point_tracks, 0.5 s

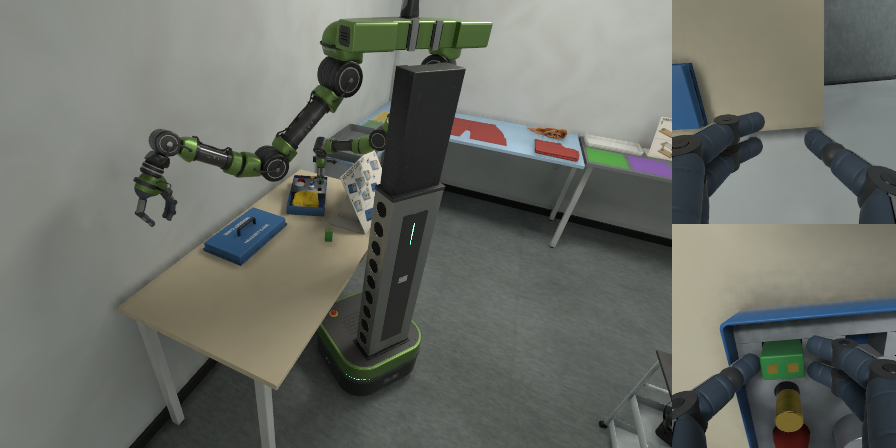R -85 -251 2073, -5 83 56, -2 56 -83, 37, tips 0 -28 145, 12 27 146, -12 26 146. L -541 -17 1136, -5 83 56, -58 43 -69, 33, tips 0 25 146, 12 -24 146, -12 -25 147. Base. Camera 1014, 6 -83 -56
0: (320.5, 158.2, 2.005)
1: (320.1, 175.7, 2.096)
2: (319.5, 180.4, 2.049)
3: (0.000, -0.028, 0.145)
4: (0.012, 0.027, 0.146)
5: (-0.012, 0.026, 0.146)
10: (149.4, 182.5, 1.068)
11: (150.3, 221.0, 1.117)
12: (166.0, 213.7, 1.154)
13: (0.000, 0.025, 0.146)
14: (0.012, -0.024, 0.146)
15: (-0.012, -0.025, 0.147)
base: (0.000, 0.000, 0.000)

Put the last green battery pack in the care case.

0: (320.7, 153.1, 1.988)
1: (320.2, 170.9, 2.080)
2: (319.7, 175.6, 2.032)
3: (0.000, -0.029, 0.145)
5: (-0.012, 0.027, 0.146)
10: (149.4, 182.4, 1.069)
11: (150.4, 220.9, 1.118)
12: (166.0, 213.7, 1.154)
13: (0.000, 0.026, 0.145)
15: (-0.012, -0.024, 0.147)
